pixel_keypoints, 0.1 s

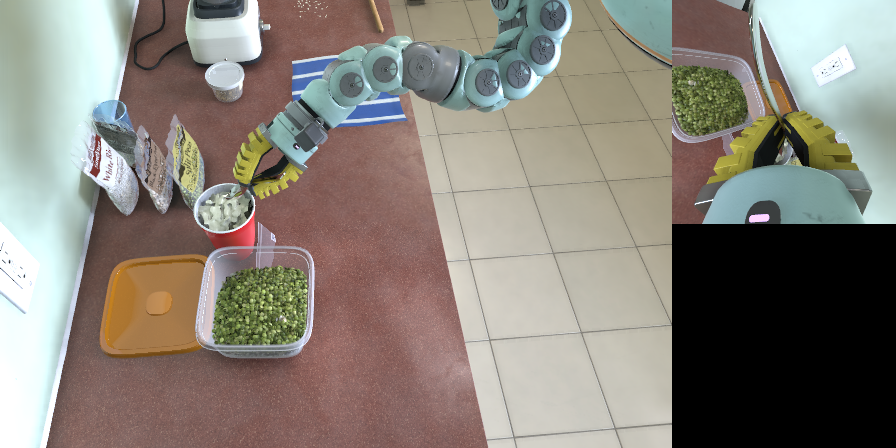R -117 -59 748, -71 70 12, -66 -58 -47, 0. Camera 802, -2 -56 -83

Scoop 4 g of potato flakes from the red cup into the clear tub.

R475341501420442502409428502
